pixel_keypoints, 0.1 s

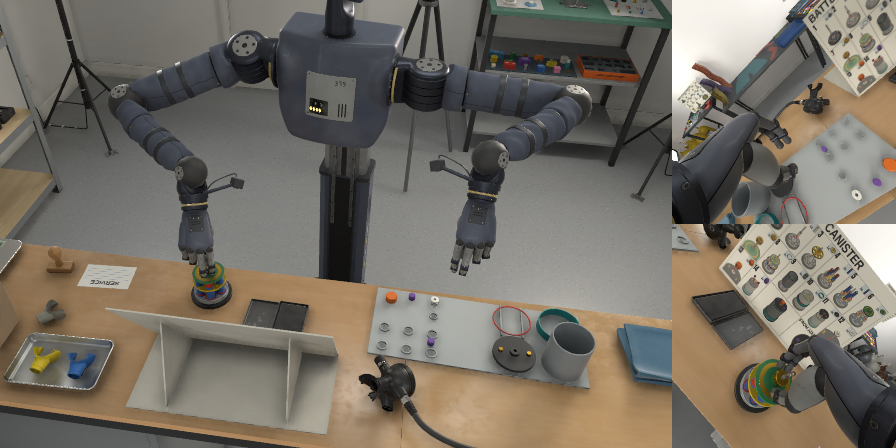R -303 95 1406, -4 75 67, 18 66 -73, 30, tips 15 24 124, 24 68 125, 6 69 126, -9 40 61, -21 39 56. L 262 77 1254, -3 75 66, 27 -63 73, 31, tips 15 -24 125, 24 -70 126, 6 -70 125, -10 -40 66, -21 -39 59. Base. Camera 1112, 3 -75 -66

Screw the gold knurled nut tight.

R366503500368548500376570500t500500500i500500500m500501500r499500501l500500502 L633490500624543498621564502m500500500r500499500l500500500 B500500500
